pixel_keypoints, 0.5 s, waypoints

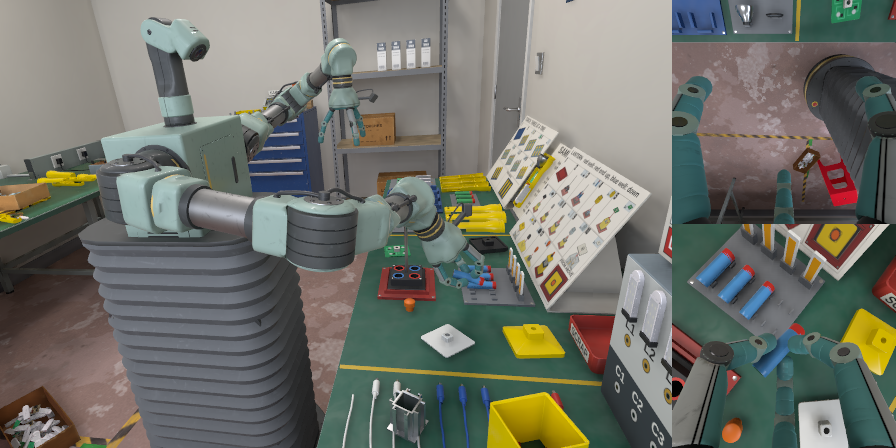R 286 109 882, 62 64 45, 6 54 -84, 16, tips 0 -17 146, 12 6 145, -14 9 146. L 33 -268 1266, 8 93 37, 33 32 -89, 142, tips 0 82 147, 71 -41 147, -71 -41 147. Base. Camera 532, -8 -93 -37

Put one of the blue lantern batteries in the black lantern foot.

R576519472591554502589566526t500508497i496498498m509491494 L507310500519376500501365500 B500500500
